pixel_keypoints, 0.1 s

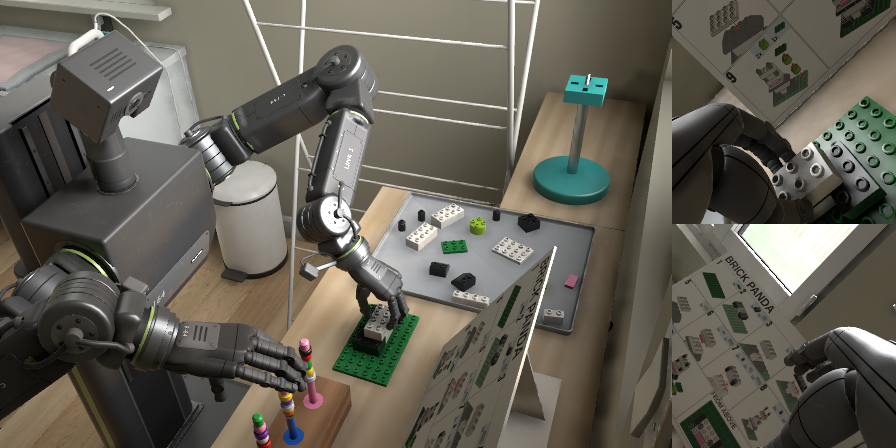R -84 172 717, 42 71 57, 91 -34 -24, 81, tips 13 -10 103, 18 89 104, 3 90 105, -11 90 102, -24 88 86. L 76 159 1103, 8 79 61, -89 -22 39, 26, tips 13 -18 105, 20 -57 105, 5 -57 105, -8 -35 47, -19 -35 43. Base. Camera 854, -8 -79 -61

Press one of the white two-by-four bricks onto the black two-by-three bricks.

R366629500383752500465713500 L541561500535636498552644503t502479494i499510498m500510496r500501501l500500500 B500500500
